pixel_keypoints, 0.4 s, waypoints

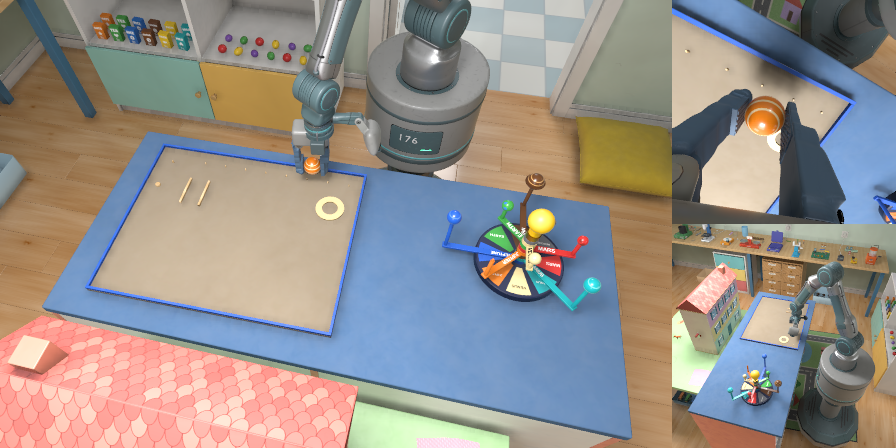R -38 -139 1225, 1 55 83, 100 4 -4, 40. Base. Camera 1009, -1 -56 -83

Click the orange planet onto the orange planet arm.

R532388415519440423541441423 B500500500
